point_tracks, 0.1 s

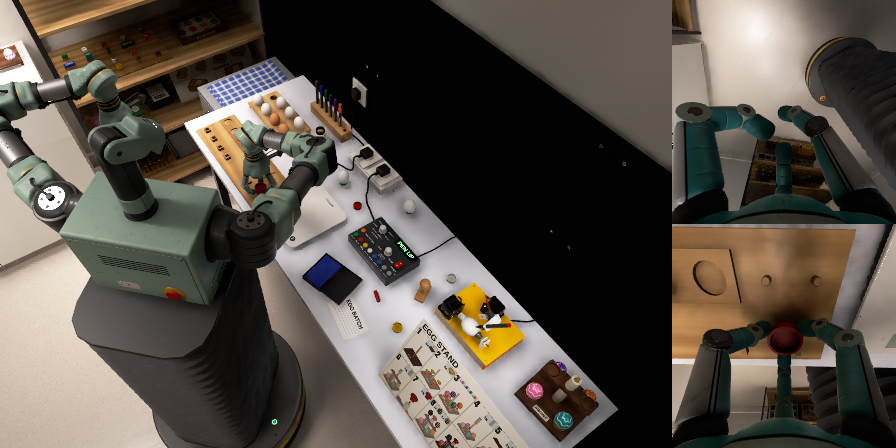R -252 -124 1722, 1 58 81, 7 81 -58, 36, tips 0 -25 147, 23 13 146, -23 14 147. L -612 -235 1520, 1 58 81, 98 16 -12, 10, tips 0 0 147, 16 -10 109, -16 -10 108. Base. Camera 1362, 0 -58 -81
0: (254.7, 161.5, 1.624)
1: (259.6, 179.5, 1.738)
2: (259.4, 192.4, 1.706)
3: (0.000, -0.025, 0.147)
4: (0.023, 0.013, 0.146)
5: (-0.023, 0.014, 0.147)
10: (113.1, 112.4, 1.423)
11: (132.3, 143.9, 1.519)
12: (122.9, 142.5, 1.522)
13: (0.000, 0.000, 0.147)
14: (0.016, -0.010, 0.109)
15: (-0.016, -0.010, 0.108)
base: (0.000, 0.000, 0.000)

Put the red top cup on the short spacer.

0: (254.7, 161.0, 1.623)
1: (259.6, 180.7, 1.733)
2: (259.5, 190.2, 1.709)
3: (0.000, -0.017, 0.144)
4: (0.014, 0.008, 0.142)
5: (-0.014, 0.008, 0.143)
14: (0.016, -0.010, 0.108)
15: (-0.017, -0.010, 0.108)
